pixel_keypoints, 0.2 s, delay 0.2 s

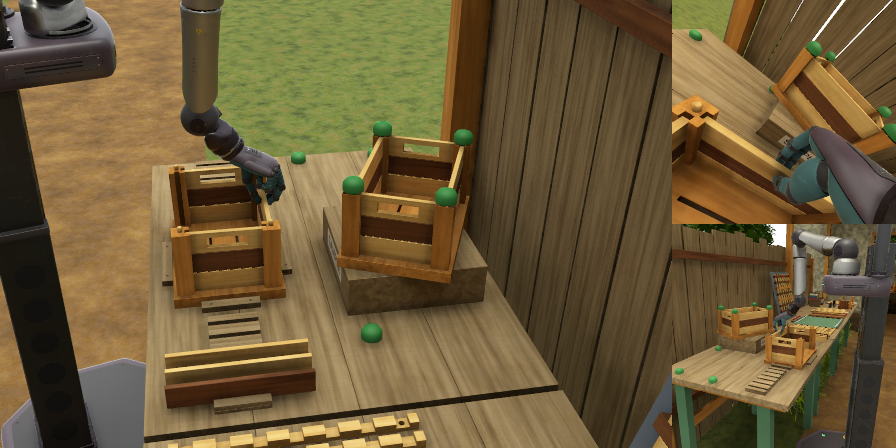R -158 -57 1716, 3 85 52, 99 -11 12, 9, tips 15 35 125, 23 58 126, 6 59 125, -10 43 56, -22 41 51. Base. Camera 977, 1 -86 -51

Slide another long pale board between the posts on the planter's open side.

R423386500420461500436458501t500497500i500504500m500502500r500499502l500499503 B500500500
